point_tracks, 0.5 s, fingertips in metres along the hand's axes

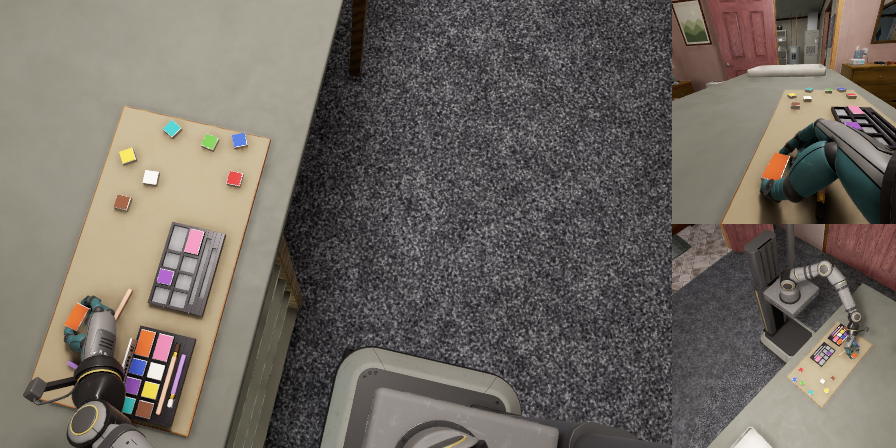R -390 142 1022, -66 -14 73, 43 -88 23, 23, tips 13 15 105, 12 64 106, 6 37 62. Base. Camera 1048, 1 -25 -97
0: (110.5, 337.4, 0.934)
1: (69.8, 329.6, 1.017)
2: (84.4, 304.0, 1.027)
3 thumb: (0.013, 0.015, 0.105)
4 index: (0.012, 0.064, 0.106)
5 middle: (0.006, 0.037, 0.062)
base: (0.000, 0.000, 0.000)

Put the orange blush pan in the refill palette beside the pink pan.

0: (115.3, 327.5, 0.919)
1: (76.3, 317.1, 1.004)
2: (85.2, 300.7, 1.010)
3 thumb: (0.013, 0.021, 0.104)
4 index: (0.013, 0.057, 0.105)
5 middle: (0.006, 0.037, 0.059)
